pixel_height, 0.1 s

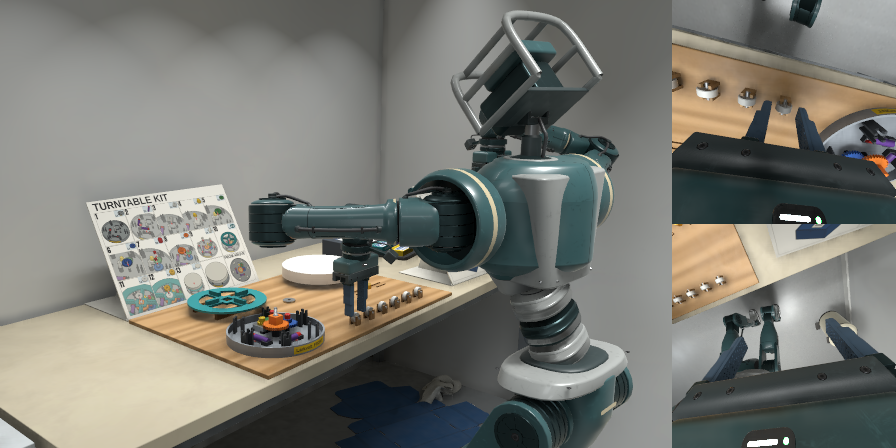R 399 268 1653, 0 100 -1, 73 0 68, 110. L 48 483 1404, 0 100 0, -64 0 -77, 35. Base. Camera 531, 0 20 98, 100 -1 0

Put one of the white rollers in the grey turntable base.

L354313035500500500500 B500500500
